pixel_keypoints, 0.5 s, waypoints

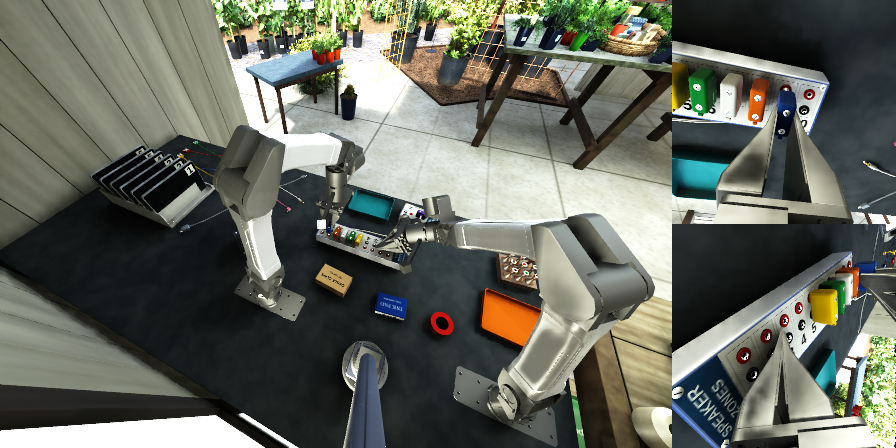R 129 70 702, -74 11 66, -54 -69 -48, 0. L -18 5 717, -1 62 78, -92 -31 23, 13. Camera 639, 0 -62 -79

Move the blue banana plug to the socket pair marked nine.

R580530500543536500540530500 L493464511490501508497505512
